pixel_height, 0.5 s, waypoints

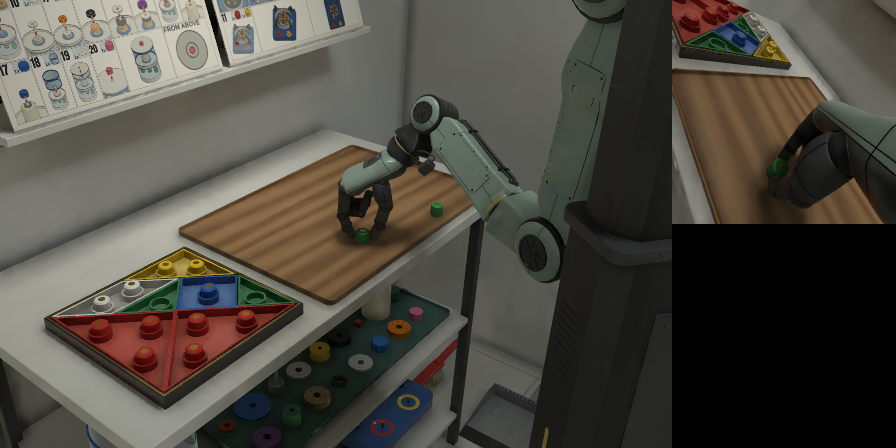R 58 685 1232, 0 100 0, -100 0 9, 12, tips 20 34 149, 21 78 150, 8 53 89, -13 48 80. Base. Camera 718, 0 48 88, 100 -1 0

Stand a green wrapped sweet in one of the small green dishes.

R339223074500500500488t501510497i501490497m500500493r500500494 B500500500
